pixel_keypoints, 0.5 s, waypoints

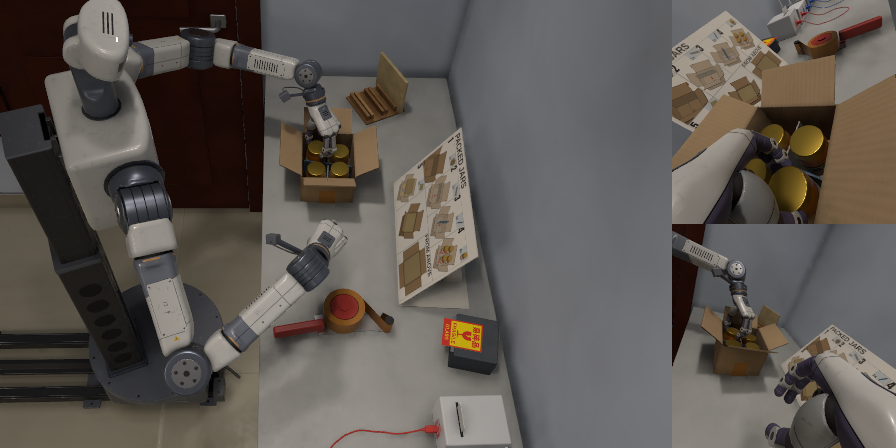R -41 40 1600, -12 18 98, 53 -82 22, 31, tips 15 24 124, 24 70 126, 6 69 125, -10 41 66, -21 39 59. L -55 -224 1927, -19 64 74, -68 -63 38, 46, tips 16 -13 125, 24 -73 126, 6 -74 126, -10 -43 56, -22 -41 51. Base. Camera 1550, 7 -58 -81

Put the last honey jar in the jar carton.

R488510499t500500500i501500500m500500500r500500499l500500500 L488344505475382503486397506t502469493i498515497m500515495r500500500l501500501 B500500500
